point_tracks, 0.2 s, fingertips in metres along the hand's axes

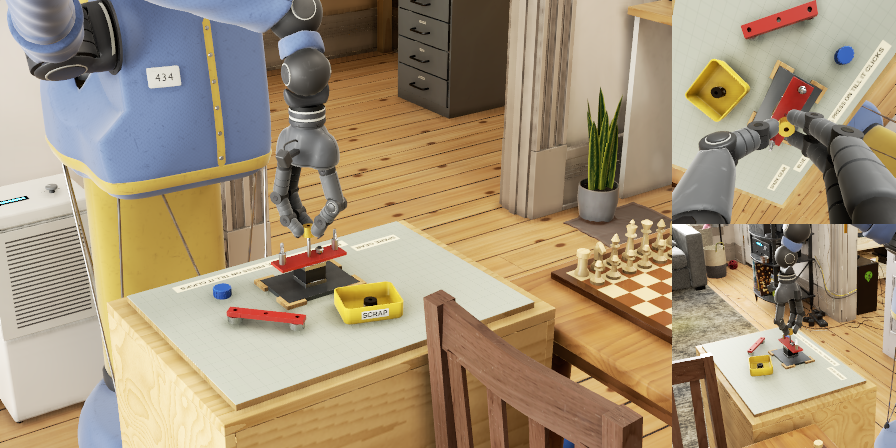R -44 0 1881, 1 92 40, -84 -21 51, 8, tips 0 -17 176, 15 13 178, -15 14 178. Camera 894, -1 -91 -41
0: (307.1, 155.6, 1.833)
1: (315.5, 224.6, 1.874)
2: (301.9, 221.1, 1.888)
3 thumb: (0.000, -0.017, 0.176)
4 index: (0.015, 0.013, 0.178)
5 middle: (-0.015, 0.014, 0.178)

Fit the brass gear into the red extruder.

0: (307.4, 161.5, 1.838)
1: (313.8, 229.6, 1.881)
2: (304.0, 227.1, 1.891)
3 thumb: (0.000, -0.008, 0.173)
4 index: (0.015, 0.008, 0.176)
5 middle: (-0.015, 0.007, 0.175)
